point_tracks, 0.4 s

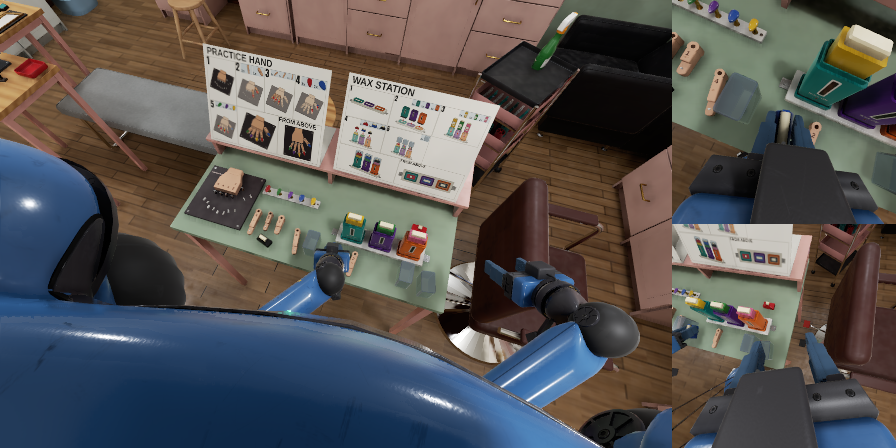R 371 94 627, -5 -26 97, 100 -7 3, 60. L -7 78 882, 4 -22 98, 100 6 -3, 25. Base. Camera 902, 0 -45 -89
0: (546.1, 292.8, 0.511)
1: (486.7, 267.1, 0.626)
2: (522.3, 264.5, 0.628)
10: (330.4, 262.2, 0.765)
11: (340.0, 249.0, 0.882)
12: (325.4, 248.0, 0.883)
base: (0.000, 0.000, 0.000)

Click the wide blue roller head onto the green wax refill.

0: (546.2, 292.8, 0.511)
1: (486.7, 267.2, 0.626)
2: (522.4, 264.5, 0.628)
10: (332.8, 245.4, 0.720)
11: (349.0, 237.5, 0.830)
12: (343.0, 234.5, 0.834)
